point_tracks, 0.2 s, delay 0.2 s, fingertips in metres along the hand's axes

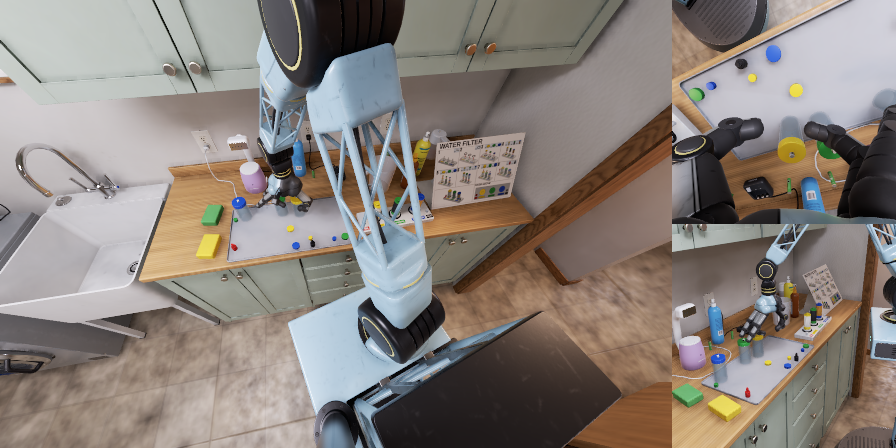R -174 -65 883, 1 58 82, -97 -20 16, 50, tips 0 -38 159, 30 125 157, 0 36 162, -30 125 157. Camera 1733, 0 -58 -81
0: (285.0, 184.8, 0.786)
1: (299.3, 208.3, 0.878)
2: (282.7, 204.9, 0.889)
3 thumb: (0.000, -0.038, 0.159)
4 index: (0.030, 0.125, 0.157)
5 middle: (0.000, 0.036, 0.162)
6 ring: (-0.030, 0.125, 0.157)

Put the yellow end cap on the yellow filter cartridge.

0: (281.3, 201.7, 0.855)
1: (294.9, 221.6, 0.948)
2: (279.2, 218.8, 0.957)
6 ring: (-0.030, 0.124, 0.157)
